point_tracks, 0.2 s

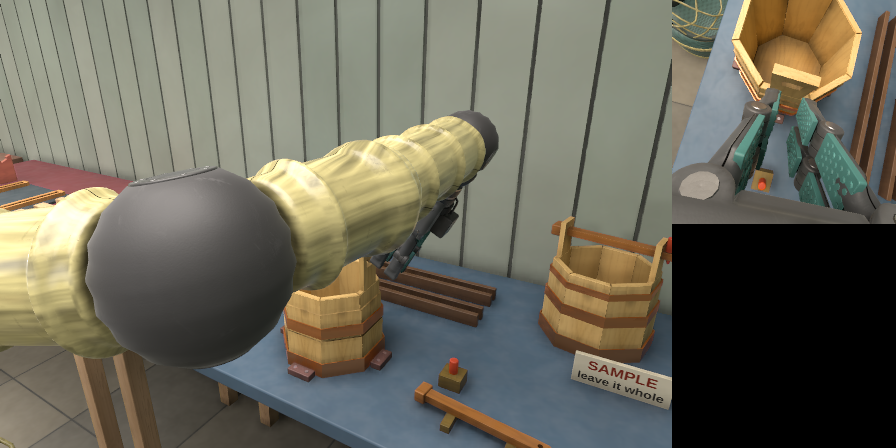R 91 58 797, -38 74 56, 55 -32 78, 19. Camera 563, -3 -93 -37
0: (425.7, 202.7, 0.729)
1: (385.0, 262.7, 0.781)
2: (395.9, 253.8, 0.812)

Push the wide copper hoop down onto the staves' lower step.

0: (424.0, 224.0, 0.741)
1: (384.4, 281.8, 0.794)
2: (395.2, 272.3, 0.824)
